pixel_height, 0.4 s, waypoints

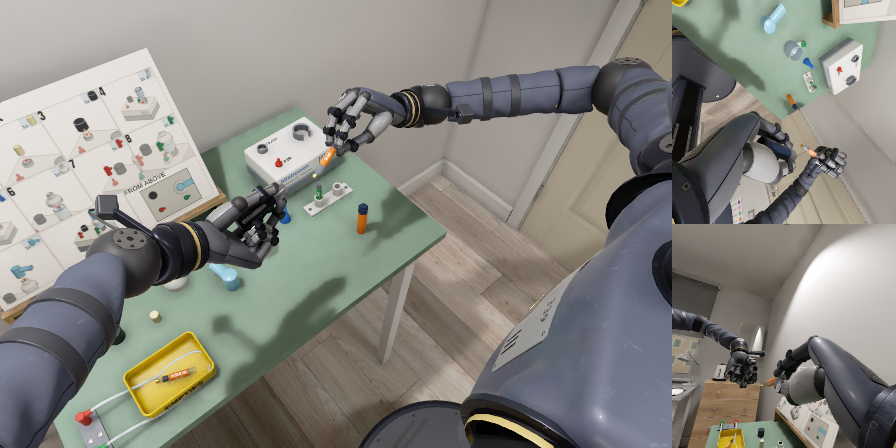R 9 485 524, -62 31 -72, -52 -85 8, 2, tips 15 38 124, 24 53 125, 6 57 125, -10 43 56, -22 42 51. L -85 482 411, 68 -12 72, -10 -99 -7, 12, tips 15 -32 124, 23 -60 125, 6 -58 125, -10 -43 56, -22 -42 51. Base. Camera 786, 1 80 60, 100 -1 0

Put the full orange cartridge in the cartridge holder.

R324152315481501514498t500508497i499497499m500495498r500500500l500500501 L271197304500500500488t501485495i498508497m500508496r500500500l500500500 B500500500
